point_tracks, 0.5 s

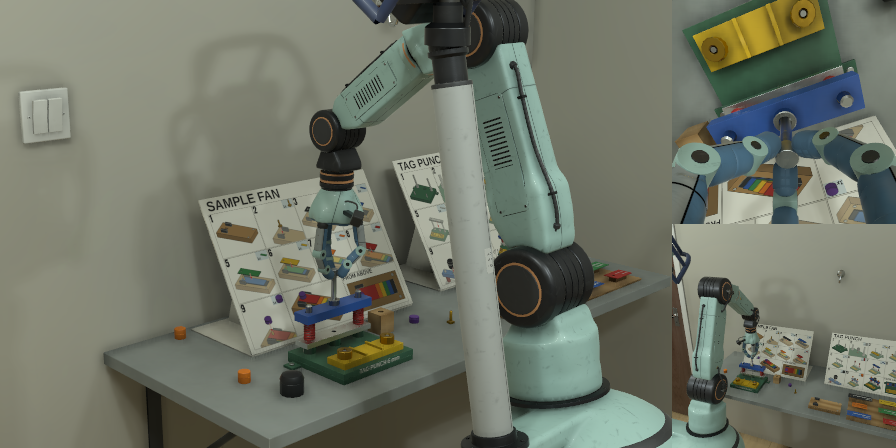R -2 81 1788, -2 97 25, -99 -5 11, 11, tips 0 -11 146, 12 8 146, -12 8 146. Base. Camera 685, 0 -97 -25
0: (335.4, 202.9, 1.758)
1: (342.7, 269.3, 1.786)
2: (325.6, 268.4, 1.790)
3: (0.000, -0.011, 0.146)
4: (0.012, 0.008, 0.146)
5: (-0.012, 0.008, 0.146)
base: (0.000, 0.000, 0.000)

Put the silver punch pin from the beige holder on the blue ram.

0: (335.4, 225.1, 1.768)
1: (339.7, 290.6, 1.797)
2: (328.5, 289.9, 1.799)
3: (0.000, -0.002, 0.141)
4: (-0.001, 0.001, 0.139)
5: (0.000, 0.001, 0.139)
